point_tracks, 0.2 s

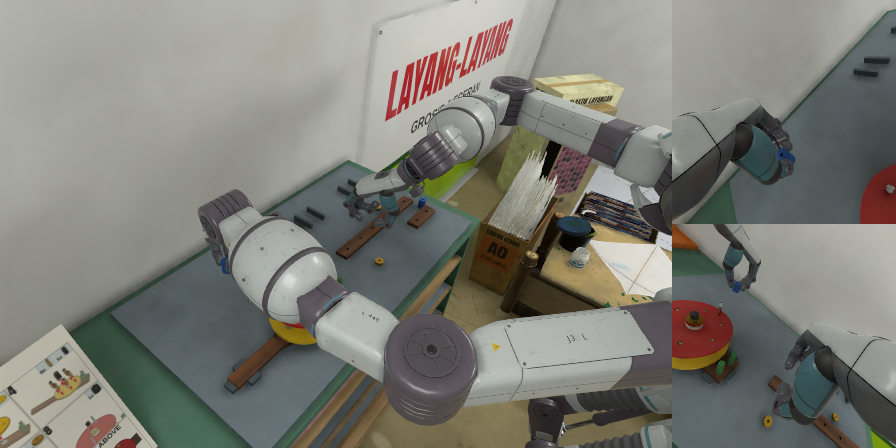R 84 -3 1082, -7 78 63, -90 -32 30, 14, tips 24 34 133, 26 83 135, 8 54 93. L -260 89 1013, -7 78 62, 53 56 -64, 14, tips 21 -40 153, 33 -73 154, 9 -75 154. Base. Camera 1677, 7 -78 -63
0: (374.1, 182.4, 1.006)
1: (374.2, 224.1, 1.076)
2: (361.9, 219.7, 1.087)
3: (0.024, 0.034, 0.133)
4: (0.026, 0.083, 0.135)
5: (0.008, 0.054, 0.093)
10: (220.8, 220.8, 0.938)
11: (228.4, 264.7, 1.002)
12: (223.2, 256.0, 1.023)
13: (0.021, -0.040, 0.153)
14: (0.033, -0.073, 0.154)
15: (0.009, -0.075, 0.154)
base: (0.000, 0.000, 0.000)

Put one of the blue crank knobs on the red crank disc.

0: (374.0, 182.3, 1.006)
1: (374.2, 224.0, 1.076)
2: (361.8, 219.6, 1.086)
4: (0.025, 0.083, 0.135)
5: (0.009, 0.054, 0.093)
10: (229.1, 205.9, 0.906)
11: (235.5, 250.5, 0.974)
12: (232.2, 245.3, 0.988)
13: (0.021, -0.048, 0.151)
14: (0.033, -0.069, 0.153)
15: (0.009, -0.070, 0.152)
